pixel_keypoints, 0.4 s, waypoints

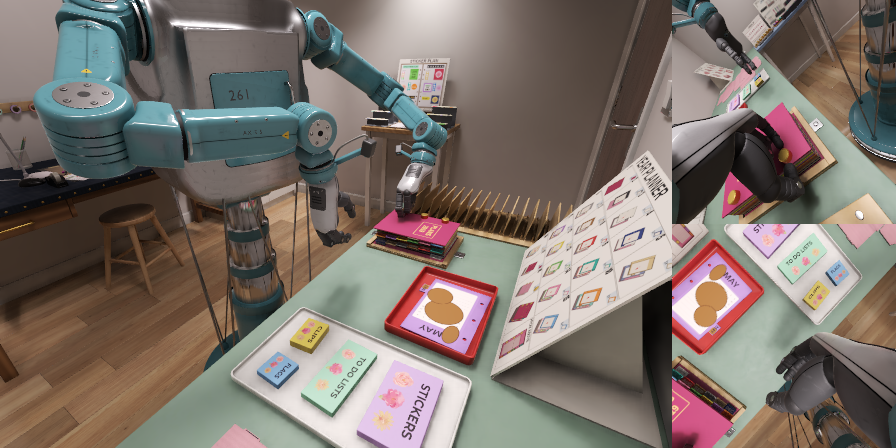R 23 1 673, 44 26 86, -32 94 -12, 30, tips 15 24 125, 21 70 126, 4 69 126. L 187 -24 902, 2 89 45, 50 -40 77, 17, tips 18 -24 106, 17 -68 108, 7 -44 67. Base. Camera 427, -2 -90 -44

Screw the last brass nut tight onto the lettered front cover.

R482472500t500500500i500500500m500500500 L570421501565483498570488501t500499500i500499500m500500506
